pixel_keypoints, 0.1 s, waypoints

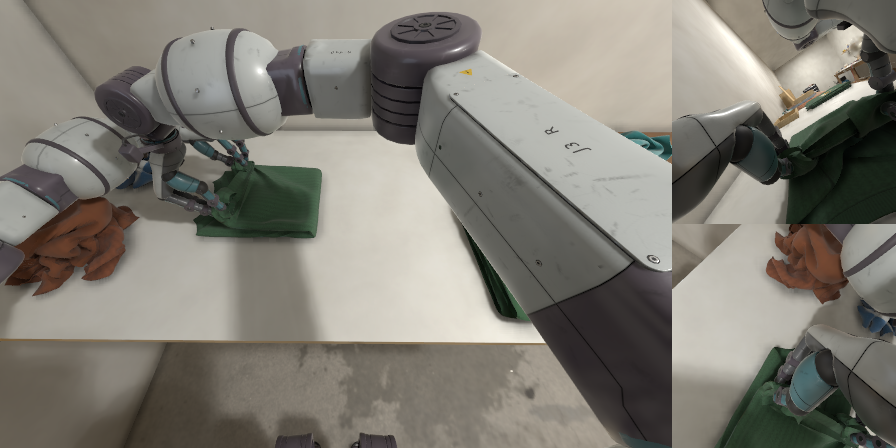R -307 -38 572, 54 52 66, -84 30 45, 2, tips 21 35 153, 30 58 153, 6 57 153. L -288 -189 690, 59 50 63, -81 39 44, 3, tips 21 -43 154, 30 -66 156, 6 -66 156. Base. Head 0 52. Camera 495, 0 -62 -79

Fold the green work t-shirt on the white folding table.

R326432509377476511373480505t504534488i499481490m501492495 L365362508401408504404405510t504463485i498527488m501515492 B499500500
